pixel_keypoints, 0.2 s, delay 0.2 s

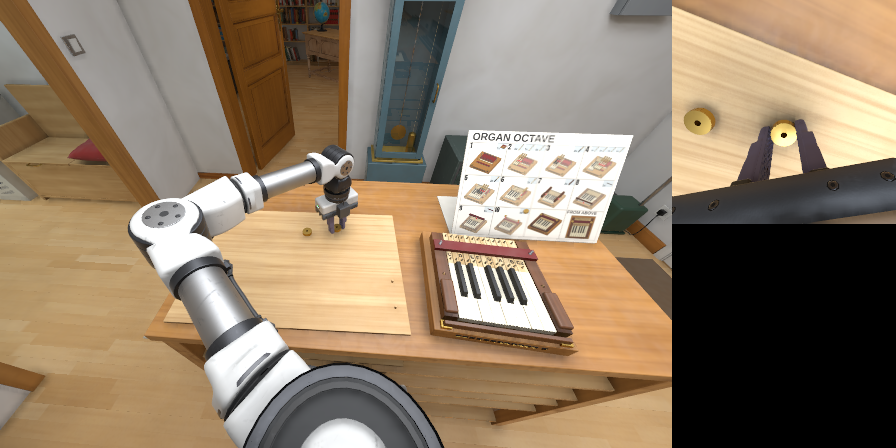R 2 8 739, 0 69 72, 86 -36 35, 27. Base. Camera 1459, 0 -70 -71

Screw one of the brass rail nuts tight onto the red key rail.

R502432437499485449504481438
